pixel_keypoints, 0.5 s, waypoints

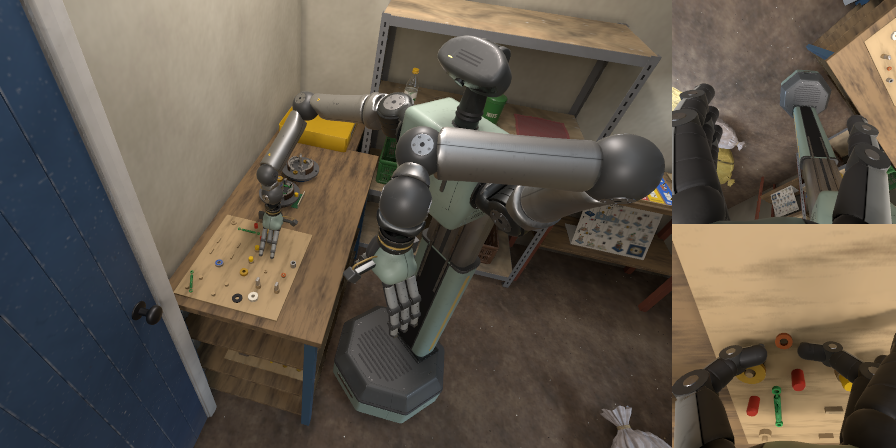R -246 58 1510, -8 71 70, -20 67 -71, 27, tips 0 -25 129, 23 102 129, 0 20 130, -23 98 133. L 84 134 717, -8 71 70, -51 -63 59, 126, tips 0 76 145, 23 -74 147, 0 -74 147, -23 -74 147. Base. Camera 1135, 8 -71 -70

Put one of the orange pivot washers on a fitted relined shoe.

R437492506440519503437528509t500502500i500500500m500501501r500504496 L554541500522563500566648500 B500500500
